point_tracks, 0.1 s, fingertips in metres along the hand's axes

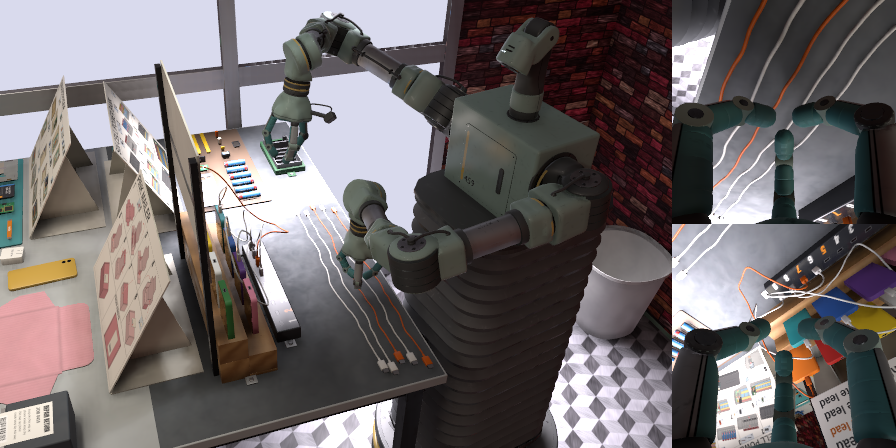R -120 -164 1610, -20 88 43, -67 20 -71, 29, tips 0 -23 147, 20 12 146, -20 11 146. L 56 134 1651, -3 81 59, -14 58 -80, 18, tips 0 17 132, 14 -8 132, -15 -8 133. Base. Camera 1116, 3 -81 -59
0: (292.3, 104.2, 1.559)
1: (291.2, 151.9, 1.628)
2: (275.8, 154.5, 1.593)
3 thumb: (0.000, -0.023, 0.147)
4 index: (0.020, 0.012, 0.146)
5 middle: (-0.020, 0.011, 0.146)
10: (360.9, 239.3, 1.580)
11: (357.5, 284.0, 1.636)
12: (359.2, 273.9, 1.666)
13 thumb: (0.000, 0.017, 0.132)
14 index: (0.014, -0.008, 0.132)
15 middle: (-0.015, -0.008, 0.133)
base: (0.000, 0.000, 0.000)

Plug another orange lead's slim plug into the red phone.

0: (292.3, 104.3, 1.559)
1: (291.2, 151.9, 1.628)
2: (275.7, 154.5, 1.593)
4 index: (0.020, 0.012, 0.147)
5 middle: (-0.020, 0.011, 0.147)
10: (360.8, 248.4, 1.596)
11: (357.7, 292.4, 1.652)
12: (359.0, 282.2, 1.682)
14 index: (0.015, -0.008, 0.132)
